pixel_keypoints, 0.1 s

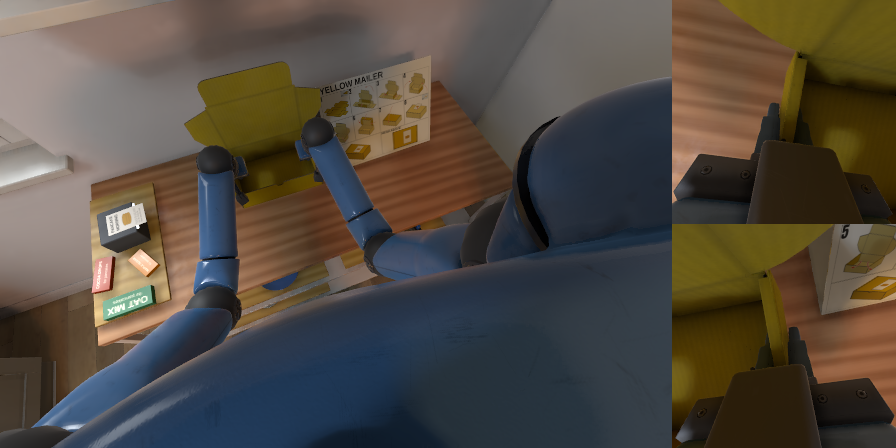R -77 -218 876, -15 -3 99, 94 -31 14, 13. L -304 -146 844, -16 -4 99, 94 -31 14, 13. Base. Camera 892, 0 -41 -91

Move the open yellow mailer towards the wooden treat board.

R478381499471396500478393499 L391416501403424500396428502 B497511502
